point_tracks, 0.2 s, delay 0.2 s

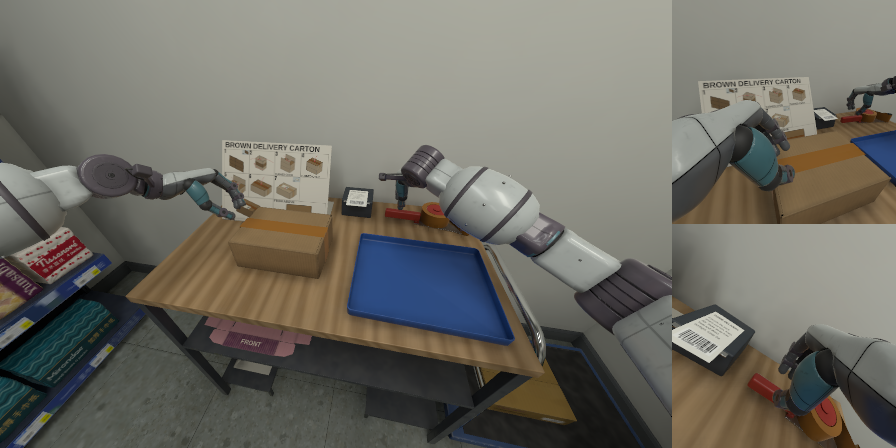R 236 -86 817, 6 67 74, 17 -74 65, 29, tips 21 33 153, 30 83 154, 6 83 154. L -285 -45 622, 59 62 52, -20 73 -65, 27, tips 21 -34 153, 30 -82 155, 6 -82 154. Base. Camera 536, 0 -79 -61
0: (405.1, 172.1, 0.728)
1: (399.7, 204.2, 0.801)
2: (399.5, 195.1, 0.833)
3: (0.021, 0.033, 0.153)
4: (0.030, 0.083, 0.154)
5: (0.006, 0.083, 0.154)
10: (192.9, 175.2, 0.560)
11: (228.2, 212.7, 0.607)
12: (236.6, 201.1, 0.638)
13: (0.021, -0.034, 0.153)
14: (0.030, -0.082, 0.155)
15: (0.006, -0.082, 0.154)
base: (0.000, 0.000, 0.000)

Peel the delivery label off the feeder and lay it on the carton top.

0: (391.3, 176.0, 0.685)
1: (384.4, 202.6, 0.784)
2: (385.0, 191.6, 0.803)
3: (0.022, 0.035, 0.153)
4: (0.030, 0.081, 0.154)
5: (0.006, 0.081, 0.154)
10: (192.8, 175.1, 0.560)
11: (228.2, 212.7, 0.607)
12: (236.6, 201.0, 0.638)
